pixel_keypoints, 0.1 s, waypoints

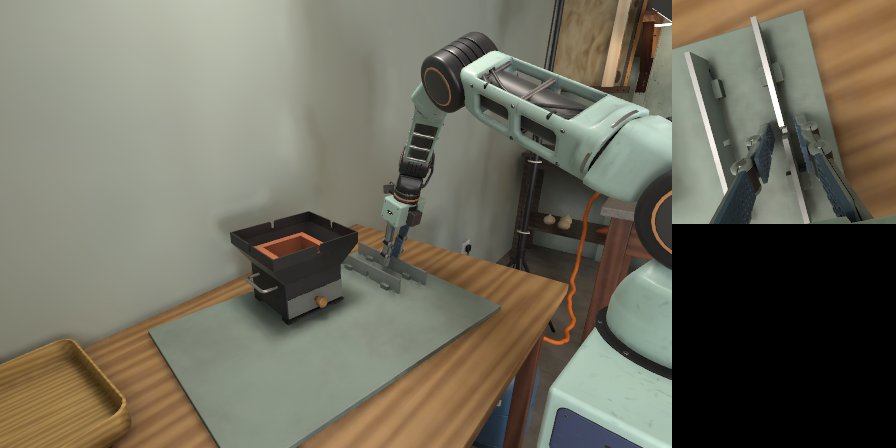R 150 89 1095, -14 84 53, 78 -24 58, 28. Camera 528, -2 -93 -36

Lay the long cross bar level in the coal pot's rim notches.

R563492500551549507556545492
